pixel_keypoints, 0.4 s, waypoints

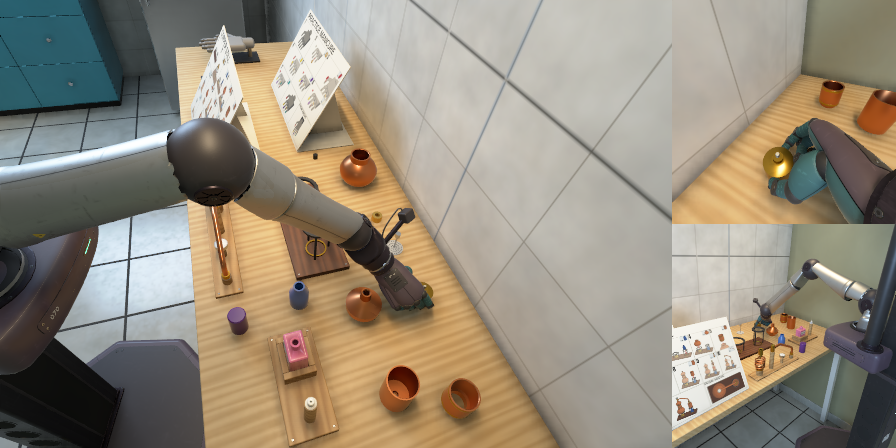R 190 155 815, 46 35 82, 46 69 -55, 27, tips 15 17 124, 16 74 125, 6 44 70, -10 40 62, -21 39 56. Base. Camera 724, 8 -66 -75

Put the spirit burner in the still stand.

R550558394566572403574590410t501515498i501486498m500500495r500500496l500501497 B500500500
